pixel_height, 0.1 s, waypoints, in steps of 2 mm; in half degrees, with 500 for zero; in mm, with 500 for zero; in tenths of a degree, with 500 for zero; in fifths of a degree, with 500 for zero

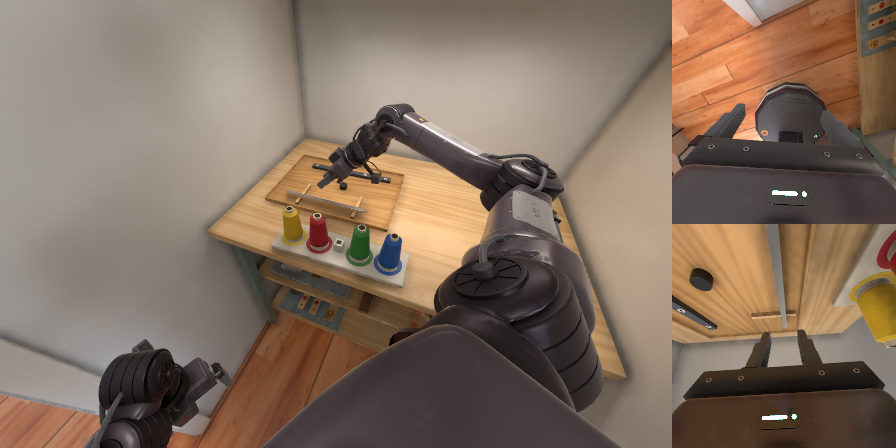R -35 441 629, -63 74 24, -35 0 -94, 38. L -276 603 87, 0 100 0, 73 0 68, 110. Base. Head -43 45. Camera 1375, 0 71 70, 100 0 0

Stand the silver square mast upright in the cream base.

R324184457 L197404385500500500500 B501499500 E501500
